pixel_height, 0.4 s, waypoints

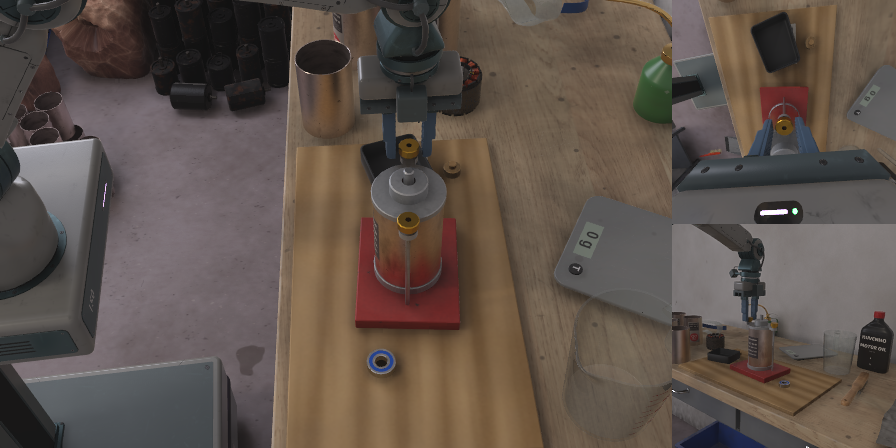R 45 674 689, 0 100 0, 100 0 2, 31. Camera 868, -5 76 65, 100 6 0

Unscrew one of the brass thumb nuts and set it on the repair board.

R407144195500562500500
